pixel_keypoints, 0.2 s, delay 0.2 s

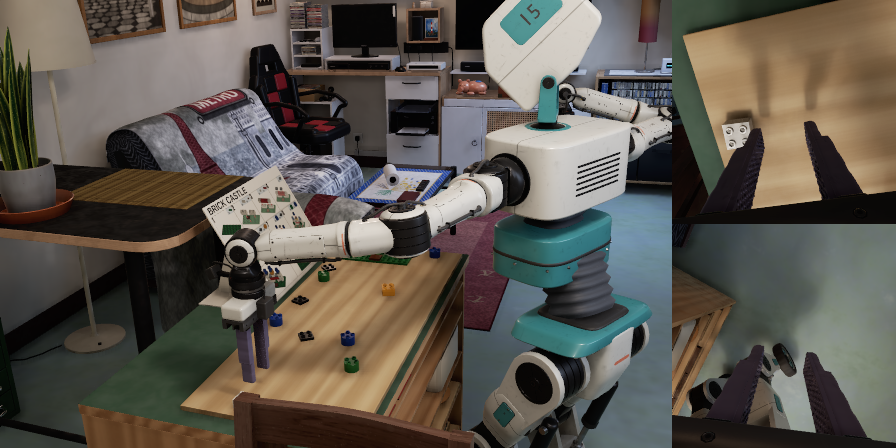R 646 -126 2116, 5 94 33, 100 -5 -1, 44. L -158 287 1441, 5 94 34, 41 -33 85, 44. Base. Camera 803, -4 -94 -33

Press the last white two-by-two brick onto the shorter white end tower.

R721374500 L401653468416724469398749468 B500500500
